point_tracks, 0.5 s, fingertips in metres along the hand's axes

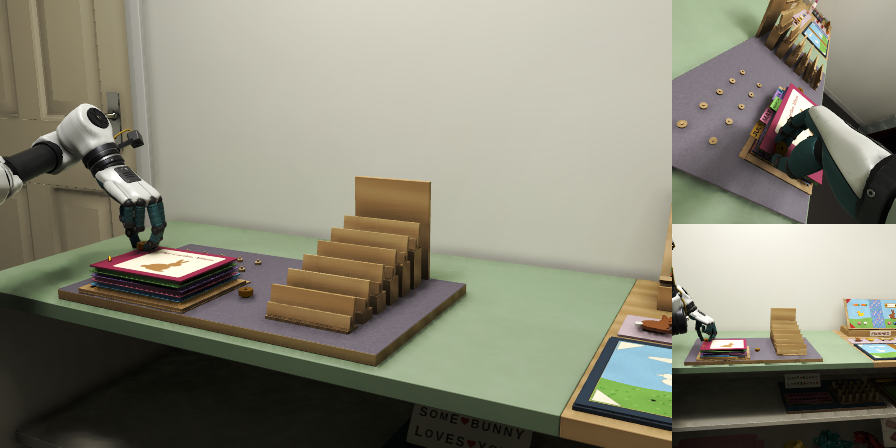R -340 31 1310, 1 97 22, 87 10 -48, 17, tips 15 30 124, 24 62 125, 6 62 125, -10 42 58, -21 41 53. Base. Camera 400, -1 -97 -23
0: (137.9, 173.5, 1.283)
1: (134.7, 239.6, 1.319)
2: (150.6, 242.0, 1.301)
3 thumb: (0.015, 0.030, 0.124)
4 index: (0.024, 0.062, 0.125)
5 middle: (0.006, 0.062, 0.125)
6 ring: (-0.010, 0.042, 0.058)
7 little: (-0.021, 0.041, 0.053)
base: (0.000, 0.000, 0.000)

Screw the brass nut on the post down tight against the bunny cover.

0: (135.8, 174.0, 1.280)
1: (126.1, 243.4, 1.294)
2: (155.2, 239.4, 1.320)
3 thumb: (0.015, 0.024, 0.124)
4 index: (0.024, 0.072, 0.125)
5 middle: (0.006, 0.070, 0.125)
6 ring: (-0.010, 0.042, 0.060)
7 little: (-0.021, 0.041, 0.056)
